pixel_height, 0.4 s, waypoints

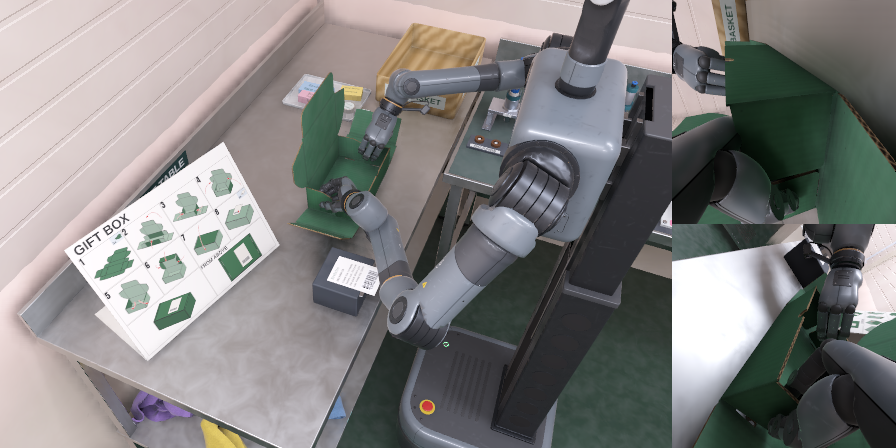R 101 1056 1232, -28 95 13, -39 1 -92, 0, tips 16 37 123, 24 50 125, 6 53 124, -13 49 121. L -29 1057 1045, -75 58 31, -39 -1 -92, 0, tips 16 -38 123, 24 -53 124, 6 -53 124, -13 -53 121. Base. Camera 1099, 0 74 67, 100 0 0

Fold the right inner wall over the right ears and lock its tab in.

R371155040500500500500t503512496i500496498m500494497r500498499 L325204032499498499500t506487496i500504499m500504499r500503499 B500500500
